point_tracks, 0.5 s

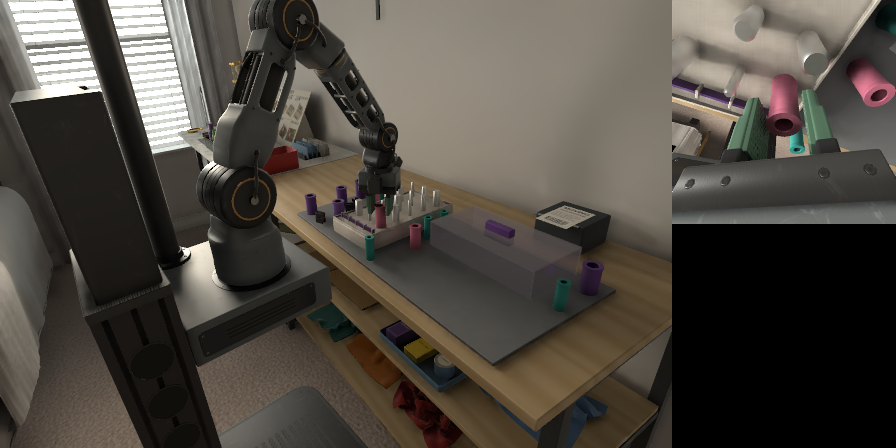R 114 -41 1016, 8 90 43, 92 10 -37, 35. Base. Camera 510, -8 -90 -43
0: (378.0, 162.2, 0.964)
1: (369.1, 206.2, 1.027)
2: (389.7, 208.0, 1.006)
base: (0.000, 0.000, 0.000)

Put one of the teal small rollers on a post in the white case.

0: (374.7, 143.6, 0.923)
1: (365.7, 190.6, 0.985)
2: (387.1, 192.2, 0.965)
